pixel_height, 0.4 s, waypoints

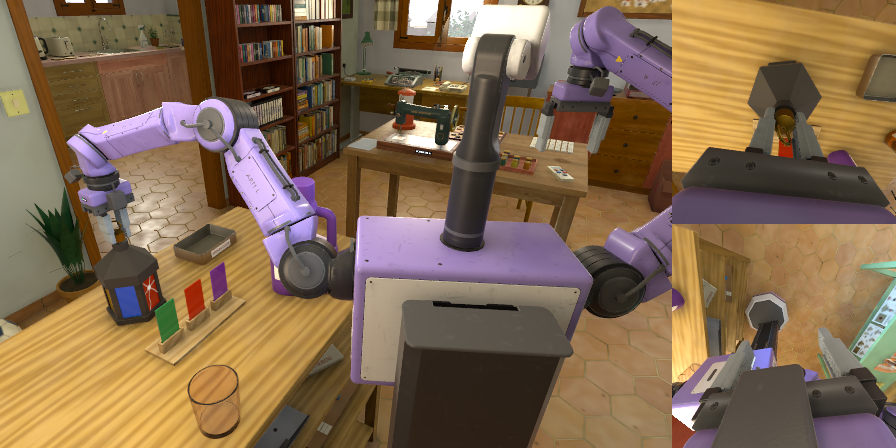R 482 258 833, 0 100 0, 100 0 -7, 94. L -502 484 835, 0 100 0, 52 0 85, 27. Base. Camera 706, 1 47 88, 100 -1 0

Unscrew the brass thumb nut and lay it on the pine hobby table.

R566144448 L117233223500424500473 B500500500
